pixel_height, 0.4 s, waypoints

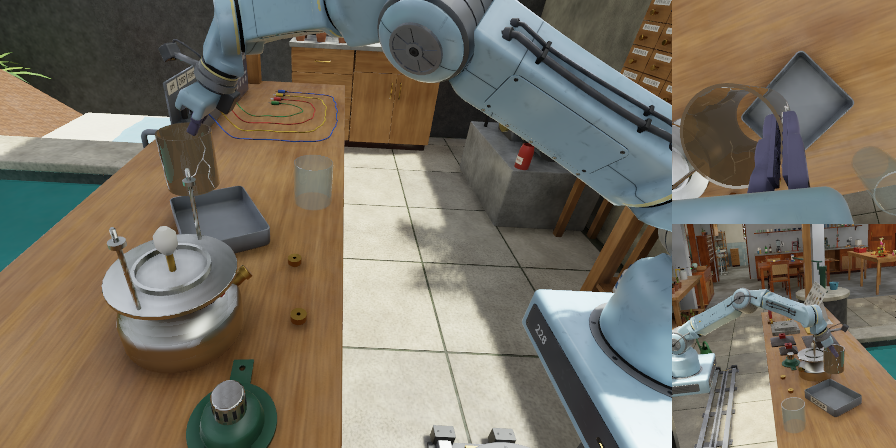R -239 238 664, -49 87 8, 14 -1 99, 3. Base. Camera 460, 3 55 84, 100 -5 0

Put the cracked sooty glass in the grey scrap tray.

R224152153500512502497 B500500500
